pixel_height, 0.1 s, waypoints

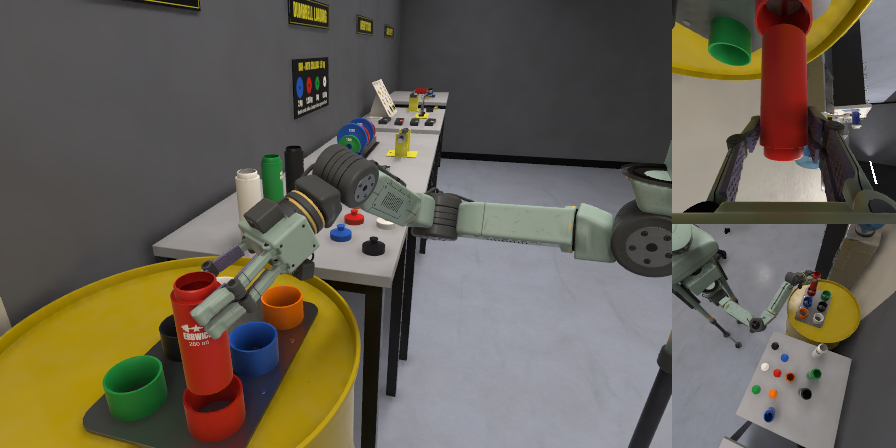R -155 269 408, -68 44 -58, 65 0 -76, 54. Base. Camera 452, 0 39 92, 100 0 0

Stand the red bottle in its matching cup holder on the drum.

R206337133500500500486 B500500500
